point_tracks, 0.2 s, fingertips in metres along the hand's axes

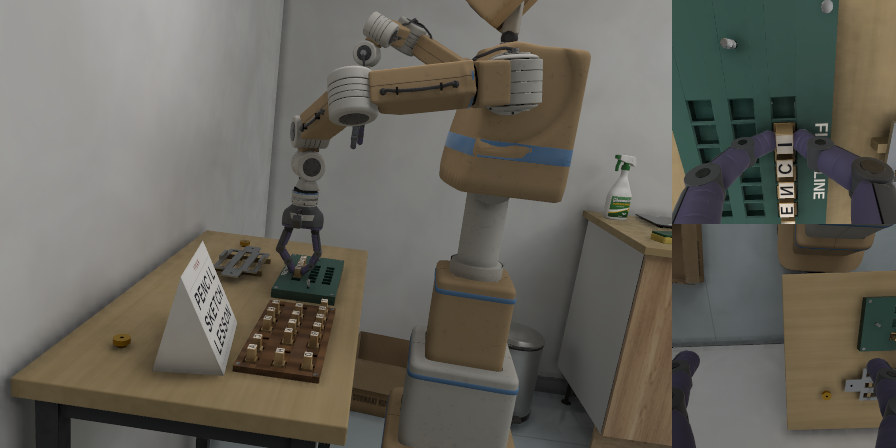R 58 -228 1575, -11 97 23, -16 21 -96, 126, tips 0 -74 146, 0 74 147. L -85 99 1291, -10 97 23, -99 -12 6, 9, tips 0 14 146, 0 -12 147. Base. Camera 443, 11 -97 -23
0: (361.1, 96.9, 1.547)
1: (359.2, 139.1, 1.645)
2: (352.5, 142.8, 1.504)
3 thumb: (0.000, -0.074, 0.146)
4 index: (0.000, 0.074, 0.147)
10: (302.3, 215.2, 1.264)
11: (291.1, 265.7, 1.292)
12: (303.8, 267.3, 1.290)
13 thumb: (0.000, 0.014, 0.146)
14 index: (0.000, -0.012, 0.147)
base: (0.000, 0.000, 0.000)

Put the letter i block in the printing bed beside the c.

0: (361.1, 96.8, 1.547)
1: (359.2, 139.1, 1.645)
2: (352.5, 142.8, 1.504)
10: (302.3, 215.6, 1.264)
11: (293.1, 266.3, 1.292)
12: (301.8, 267.4, 1.291)
13 thumb: (0.000, 0.010, 0.145)
14 index: (0.000, -0.007, 0.145)
